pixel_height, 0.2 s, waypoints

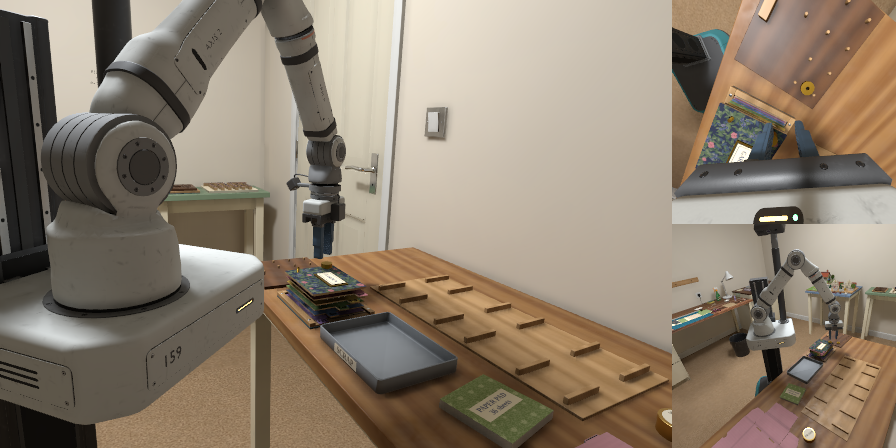R -18 272 941, 1 100 0, 47 -1 89, 30. Base. Camera 363, 1 22 98, 100 -4 0

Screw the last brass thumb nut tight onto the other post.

R320250086500461500500 B500500500
